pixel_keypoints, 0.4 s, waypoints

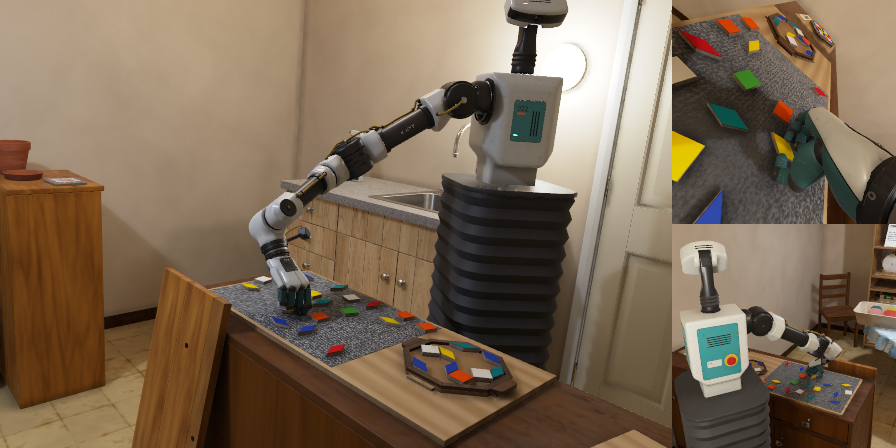R -100 213 1272, -7 97 21, 65 21 -73, 10, tips 18 29 106, 18 64 107, 6 44 71, -10 40 64, -21 39 57. Base. Camera 496, 7 -97 -21

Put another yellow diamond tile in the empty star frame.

R462542491457615488462618494t500505499i501493498m500500495r500500496l500500497 B500500500
